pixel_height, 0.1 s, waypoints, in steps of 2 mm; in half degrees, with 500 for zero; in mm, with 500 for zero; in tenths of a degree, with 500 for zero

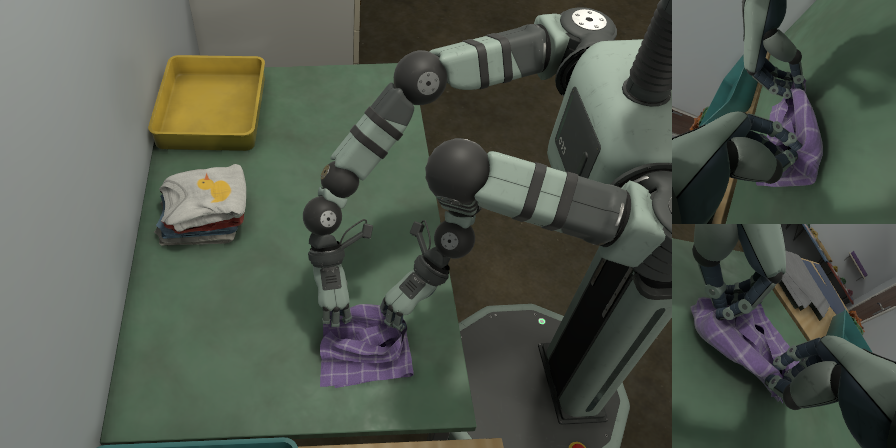R -3 1094 643, 0 100 -5, 16 -5 -99, 0, tips 20 38 102, 24 49 105, 3 47 105, -11 43 102. L 107 1096 642, -6 100 -4, 79 7 61, 0, tips 16 -42 100, 25 -46 104, 3 -44 104, -11 -42 102. Base. Camera 1920, -1 79 62, 100 1 0

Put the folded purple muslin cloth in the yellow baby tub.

R334309426497504500500t497522488i493484492m501492496r500500500 L393312425497504500500t501482489i492514493m501507497r500500500 B500500500
